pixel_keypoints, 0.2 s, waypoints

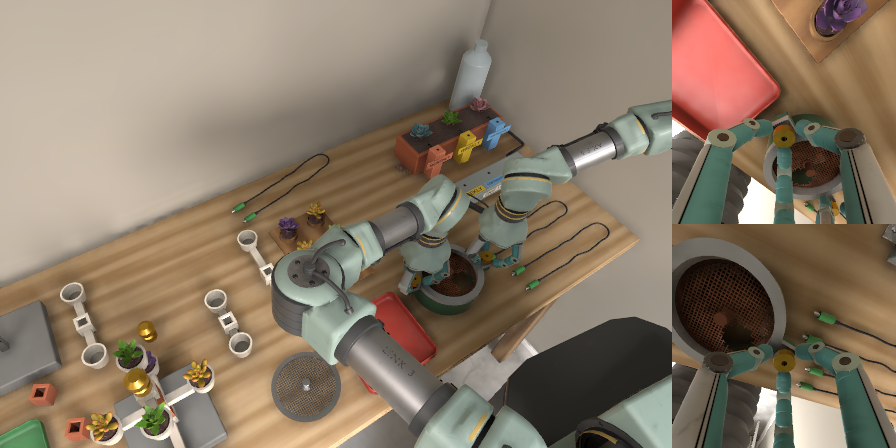R 315 66 1015, -4 60 80, 91 -31 27, 31, tips 0 -23 146, 20 12 147, -20 11 147. L 159 109 975, -4 60 80, -38 -75 54, 31, tips 0 24 147, 20 -12 147, -21 -11 147. Base. Camera 918, 3 -60 -80

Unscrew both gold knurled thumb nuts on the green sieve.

R667494499638543507660548491t500500500i500500500m500500500 L588529499579562503577598496t500499500i500500500m499499500 B500499500
